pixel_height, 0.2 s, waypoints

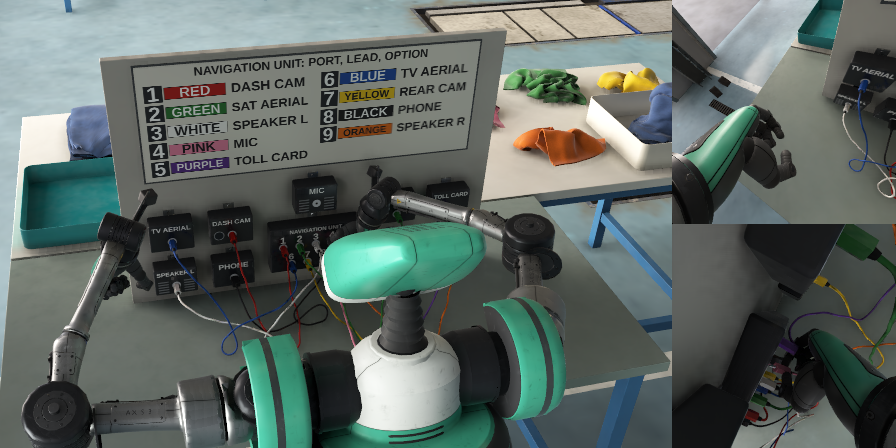R 23 1144 1541, -84 55 7, 55 82 17, 1, tips 11 35 106, 19 56 110, 6 46 63, -10 44 55, -22 42 50. L -349 1022 1242, 36 91 20, 88 -26 -41, 10, tips 17 -29 106, 18 -65 108, 6 -44 74, -10 -40 66, -21 -39 59. Base. Camera 1272, 2 57 82, 100 -3 0

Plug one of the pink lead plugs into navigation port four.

R329247132500499500499t509521487i505478483m500500499r500500500l500500500 L134288249500500500501t500500500i500500500m500500500r500500500l500500500 B500500500
